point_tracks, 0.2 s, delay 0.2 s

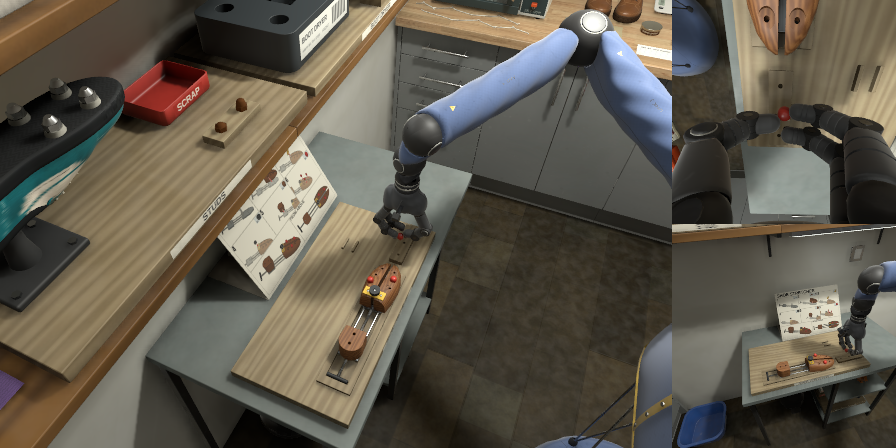R 175 27 1400, 2 66 75, -90 -32 31, 5, tips 0 -16 159, 15 15 161, -15 8 158. Base. Camera 1150, -3 -67 -74
0: (404.0, 201.7, 1.311)
1: (405.0, 234.5, 1.396)
2: (396.2, 231.5, 1.404)
3: (0.000, -0.016, 0.159)
4: (0.015, 0.015, 0.161)
5: (-0.015, 0.008, 0.158)
base: (0.000, 0.000, 0.000)

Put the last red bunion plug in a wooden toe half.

0: (388.1, 223.4, 1.256)
1: (389.3, 255.7, 1.343)
2: (382.1, 253.2, 1.349)
3: (0.000, -0.012, 0.156)
4: (0.015, 0.008, 0.158)
